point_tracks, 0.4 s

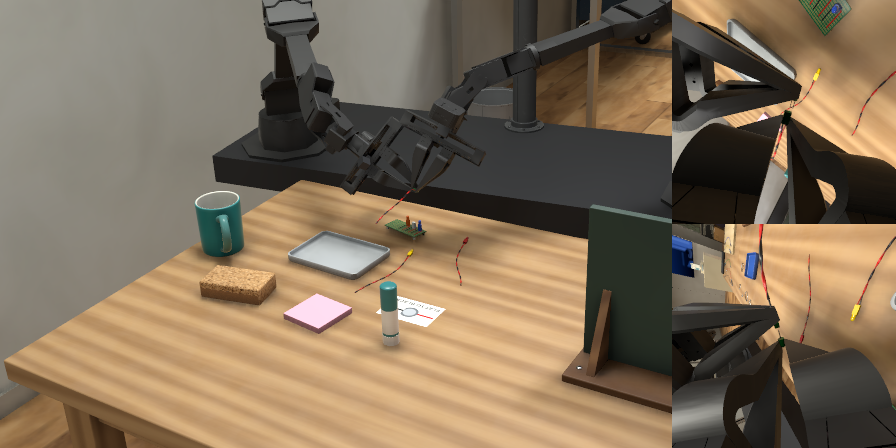R 133 -63 1699, 79 60 -13, -59 80 16, 4. L 135 -65 1662, -49 87 4, 85 48 -21, 6. Camera 791, -7 -90 -43
0: (357.3, 144.6, 1.715)
1: (416.6, 180.6, 1.697)
2: (408.4, 191.7, 1.700)
10: (450.8, 121.3, 1.657)
11: (422.2, 187.7, 1.659)
12: (409.0, 180.4, 1.664)

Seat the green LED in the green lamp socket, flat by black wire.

0: (357.4, 144.2, 1.714)
1: (416.5, 180.4, 1.695)
2: (409.7, 189.9, 1.699)
10: (450.8, 121.3, 1.656)
11: (420.8, 186.9, 1.660)
12: (410.4, 181.2, 1.664)
